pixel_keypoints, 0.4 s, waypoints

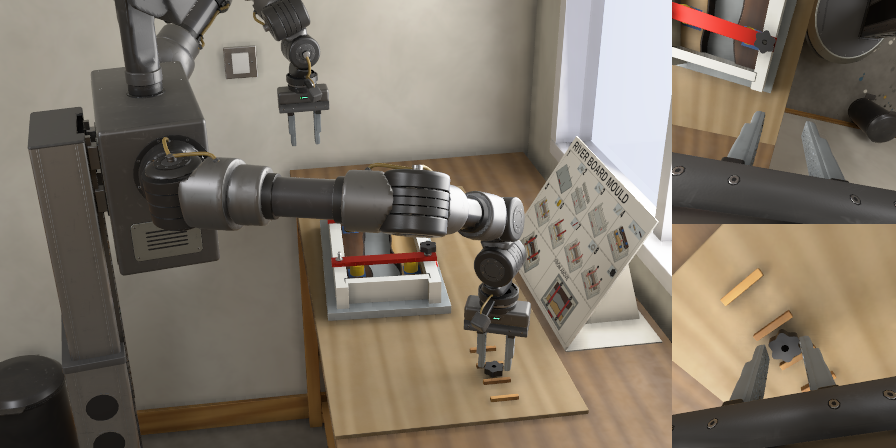R 288 248 1661, 4 89 45, -96 -10 27, 35. L -69 -193 2078, 4 89 46, -99 9 -9, 42. Base. Camera 1904, -4 -89 -45

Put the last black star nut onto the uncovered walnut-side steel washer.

R659629504 L466296500 B500500500
